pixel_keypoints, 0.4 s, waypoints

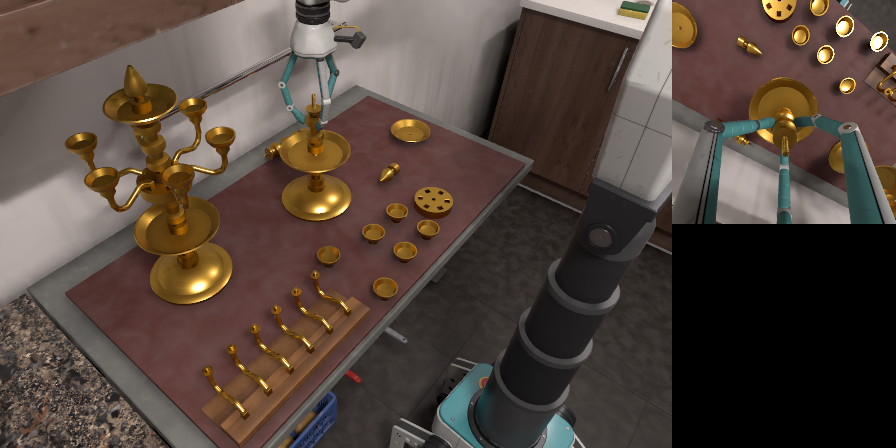R -43 -211 1015, -2 72 69, -60 55 -58, 31, tips 0 -21 198, 19 12 199, -19 12 199. Base. Camera 791, 1 -71 -70

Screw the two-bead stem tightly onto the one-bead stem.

R477266506484343502472354510t500527490i462479482m537479482 B500500500
